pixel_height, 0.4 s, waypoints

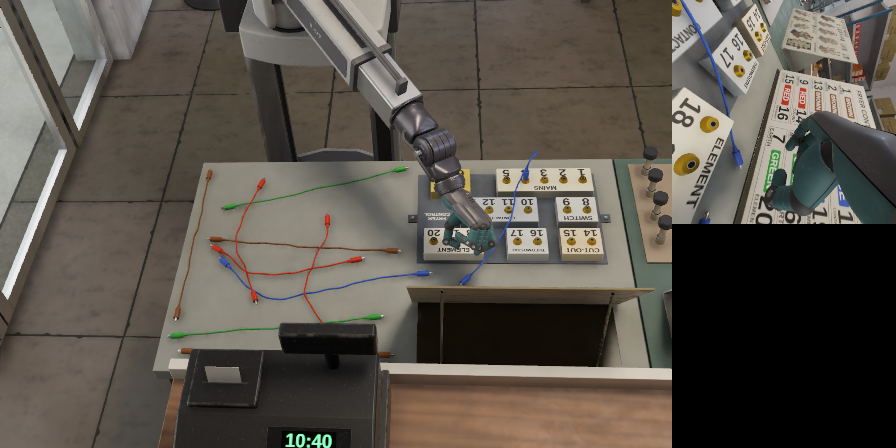R 138 1396 1080, -26 82 -51, 88 -2 -48, 13, tips 17 26 104, 18 70 105, 6 36 87, -9 31 79, -18 32 71. Base. Camera 1484, -7 76 64, 100 9 0

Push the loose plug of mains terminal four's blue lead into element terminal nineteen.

R462266050498494513501t500500500i500500500m500500500r500500499l501500500 B500500500
